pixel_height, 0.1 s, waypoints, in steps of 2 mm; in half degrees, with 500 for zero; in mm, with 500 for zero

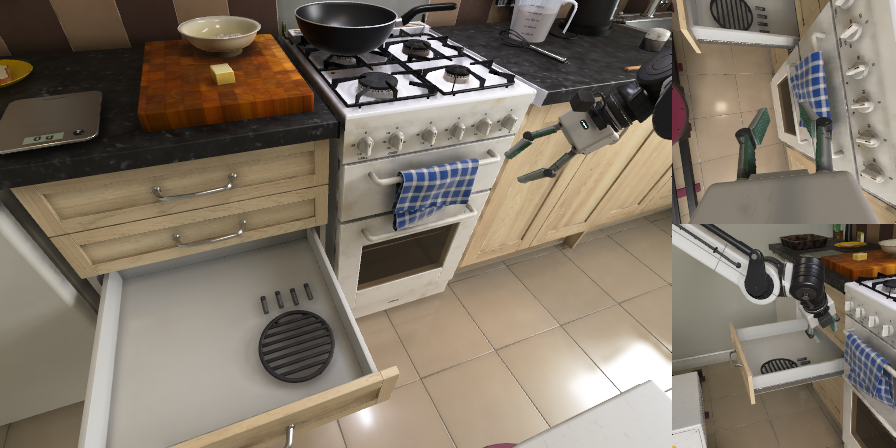R 383 384 581, -59 79 18, -30 -42 85, 46. Camera 1258, 2 69 72, 100 -3 0

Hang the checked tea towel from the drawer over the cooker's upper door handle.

R519165438500500501500
